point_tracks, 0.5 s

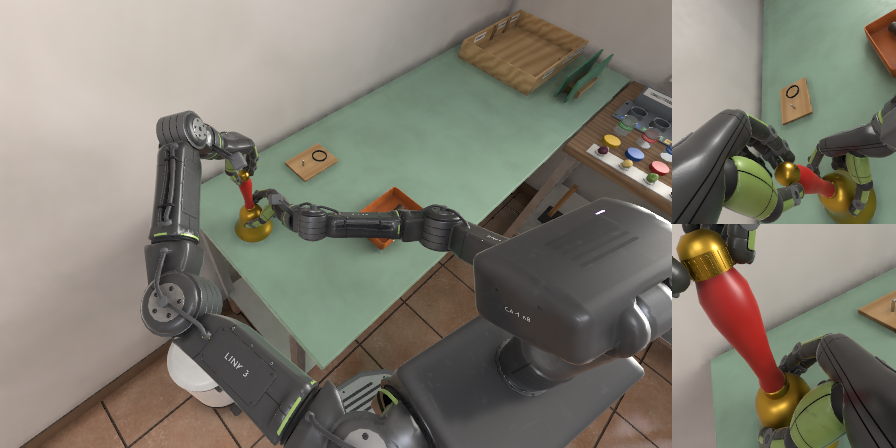R -226 -29 972, -84 32 44, -2 -83 56, 54, tips 15 10 124, 24 77 126, 6 82 126, -10 42 56, -22 42 51. L -212 -112 847, -7 56 82, -51 69 -51, 22, tips 17 -29 124, 21 -66 126, 4 -66 126, -12 -59 122, -28 -61 109. Base. Camera 855, 7 -57 -82
0: (284.6, 195.6, 0.919)
1: (247.7, 223.5, 0.951)
2: (250.8, 200.7, 0.993)
3: (0.015, 0.010, 0.124)
4: (0.024, 0.077, 0.126)
5: (0.006, 0.082, 0.126)
6: (-0.010, 0.042, 0.056)
7: (-0.022, 0.042, 0.051)
10: (234.4, 134.2, 0.748)
11: (236.5, 179.7, 0.836)
12: (248.1, 168.4, 0.857)
13: (0.017, -0.029, 0.124)
14: (0.021, -0.066, 0.126)
15: (0.004, -0.066, 0.126)
16: (-0.012, -0.059, 0.122)
17: (-0.028, -0.061, 0.109)
base: (0.000, 0.000, 0.000)

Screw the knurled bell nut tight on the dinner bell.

0: (284.4, 195.8, 0.920)
1: (247.8, 221.4, 0.956)
2: (250.3, 203.1, 0.990)
3: (0.014, 0.031, 0.121)
4: (0.022, 0.068, 0.124)
5: (0.006, 0.072, 0.124)
10: (235.2, 133.6, 0.749)
11: (245.2, 181.0, 0.835)
12: (241.4, 166.1, 0.860)
13: (0.017, -0.027, 0.124)
14: (0.020, -0.069, 0.125)
15: (0.004, -0.068, 0.126)
16: (-0.012, -0.062, 0.122)
17: (-0.028, -0.064, 0.109)
